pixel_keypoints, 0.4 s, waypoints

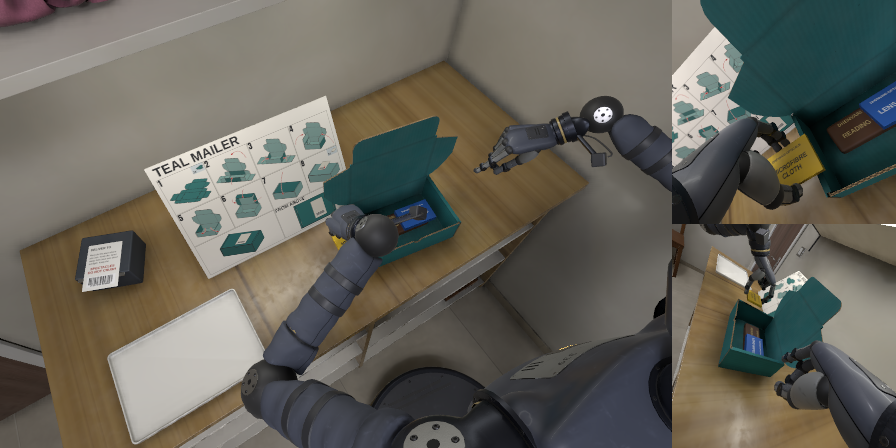R 383 -129 902, -26 48 83, -96 -14 -22, 10, tips 18 48 123, 23 100 126, 5 47 123, -10 41 60, -22 40 54. L 37 30 865, 0 50 86, 44 78 -45, 53, tips 15 -12 124, 24 -80 126, 6 -80 126, -10 -42 56, -22 -41 51. Base. Camera 870, -1 -50 -86

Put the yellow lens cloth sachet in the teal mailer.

R695367500666419501653415499t498498501i500502500m501502501r500500500l501500499 L554434549554494547543466539t501486498i499507500m500507499r499500501l500500500 B500500500
